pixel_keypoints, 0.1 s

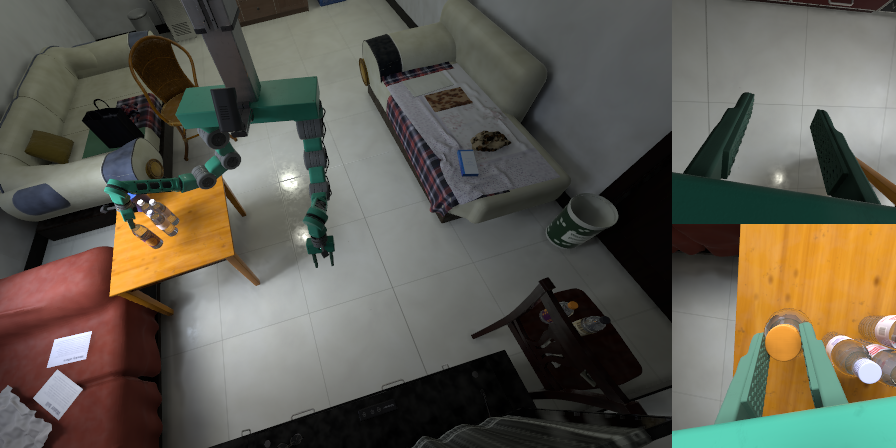R -1027 9 1472, -22 68 69, -61 -65 45, 30. L -49 176 1262, 12 80 58, -99 12 4, 57. Base. Camera 1990, -9 -51 -86

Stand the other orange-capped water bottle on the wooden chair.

R299479489306506494304502484 L484528500 B500500500
